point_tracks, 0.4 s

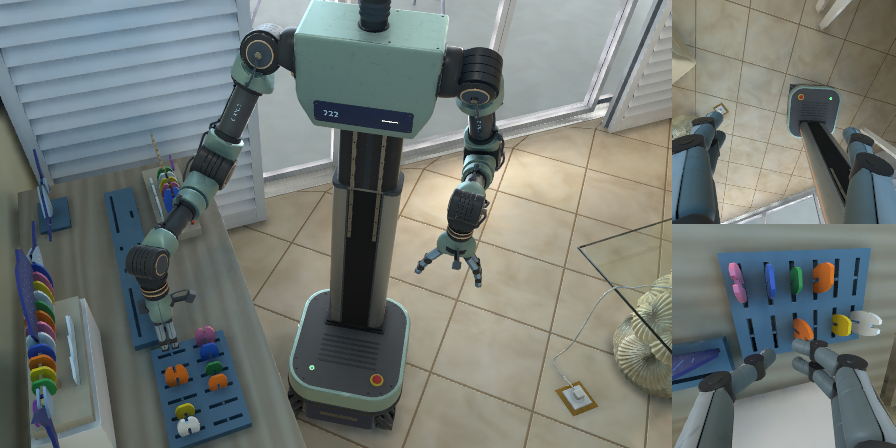R -398 276 1442, 5 82 57, 32 52 -79, 17, tips 0 -18 146, 12 17 146, -12 16 147. L 281 124 1502, -3 69 72, -98 -16 12, 126, tips 0 75 145, 12 -74 147, -12 -74 147. Base. Camera 1375, 3 -70 -72
0: (157.9, 300.9, 1.374)
1: (167.7, 333.4, 1.456)
2: (169.3, 343.9, 1.427)
3: (0.000, -0.018, 0.146)
4: (0.012, 0.017, 0.146)
5: (-0.012, 0.016, 0.147)
10: (456.1, 240.6, 1.416)
11: (418.6, 268.1, 1.511)
12: (477.5, 278.0, 1.494)
13: (0.000, 0.075, 0.145)
14: (0.012, -0.074, 0.147)
15: (-0.012, -0.074, 0.147)
base: (0.000, 0.000, 0.000)

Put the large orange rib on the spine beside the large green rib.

0: (158.4, 299.3, 1.375)
1: (168.2, 332.0, 1.457)
2: (169.8, 342.5, 1.428)
5: (-0.012, 0.017, 0.147)
10: (456.4, 239.5, 1.418)
11: (419.0, 267.1, 1.513)
12: (477.7, 276.9, 1.495)
base: (0.022, -0.007, 0.057)
